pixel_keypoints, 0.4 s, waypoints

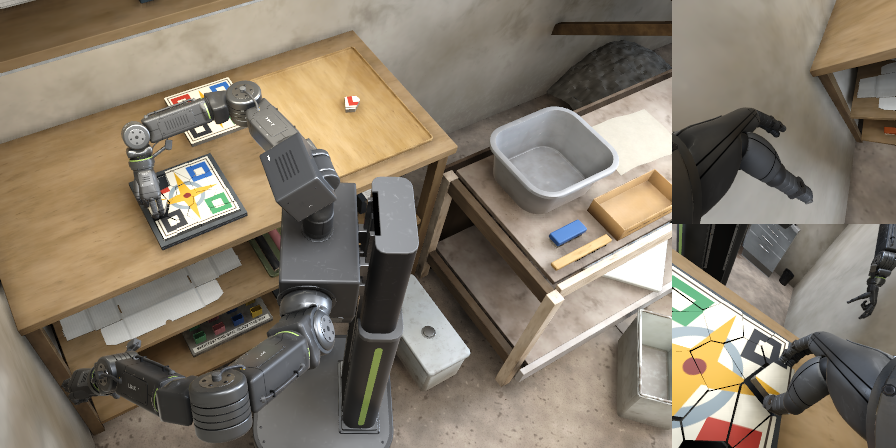R -480 -49 1790, -6 59 80, 30 78 -55, 44, tips 13 10 104, 20 65 105, 6 68 105, -8 35 47, -18 35 43. L -514 356 1419, -6 59 81, 98 17 -5, 79, tips 13 7 104, 20 -85 106, 5 -85 105, -8 -34 55, -18 -33 50. Base. Camera 1492, 6 -59 -80

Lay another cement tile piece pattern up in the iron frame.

R314432503321464501323484506t501517498i500493499m500491498r500500500l500499501 L245713500280754500238742500t500501500i500501500m500500500r500500500l499500499 B500500500
